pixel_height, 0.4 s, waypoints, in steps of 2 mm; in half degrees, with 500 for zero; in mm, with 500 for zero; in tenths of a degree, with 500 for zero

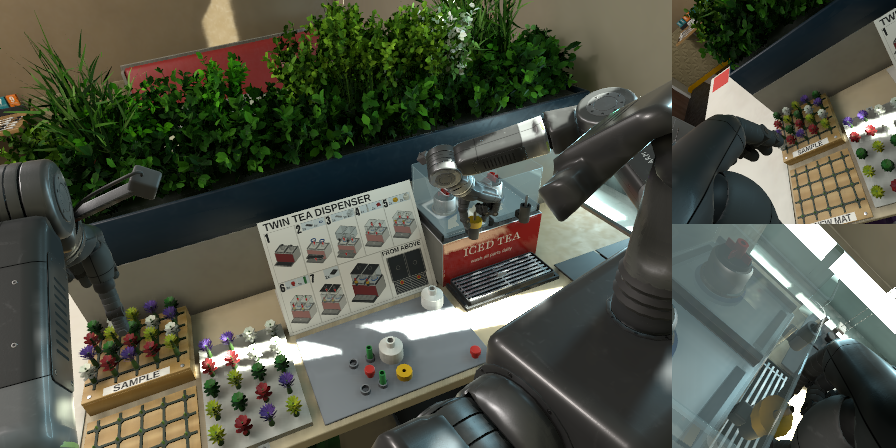R 263 655 906, 2 100 1, 91 -3 42, 20, tips 16 22 125, 15 69 125, 6 45 70, -10 42 62, -22 41 56. L -328 357 410, 0 100 0, 51 0 -86, 96, tips 15 12 123, 21 -106 124, 4 -106 125, -13 -107 122, -28 -104 102. Base. Camera 1670, -7 56 82, 99 13 0

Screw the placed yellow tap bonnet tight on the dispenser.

R475219507500500500499t484502500i516499500m500500499r500500499l500500500 L113296656500500500500 B500500500
